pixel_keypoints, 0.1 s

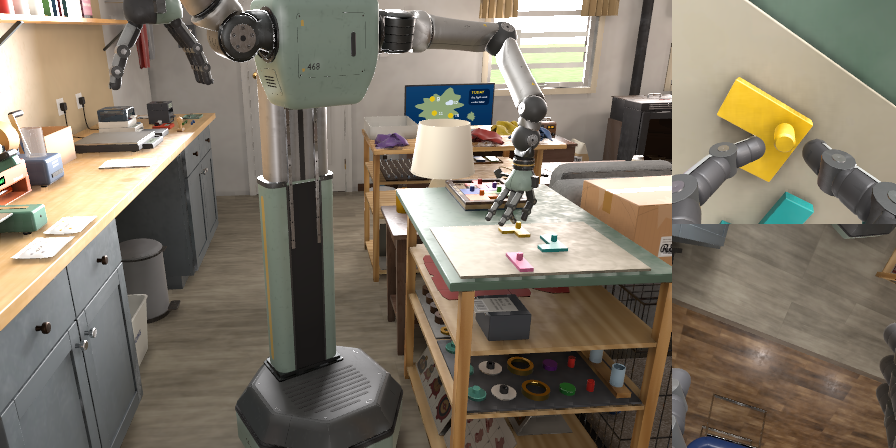R -297 -249 945, 2 94 33, 86 -19 47, 126, tips 0 -75 145, 23 74 147, 0 74 147, -23 74 147. L 537 -21 1635, 3 94 33, 85 -19 49, 25, tips 0 22 145, 23 -103 129, 0 -21 146, -23 -99 132. Base. Camera 1365, -2 -94 -33

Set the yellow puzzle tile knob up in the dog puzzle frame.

R316167500281284500367276500 L683434503687491504674496501t500500500i500500500m500500500r500496496 B500500500
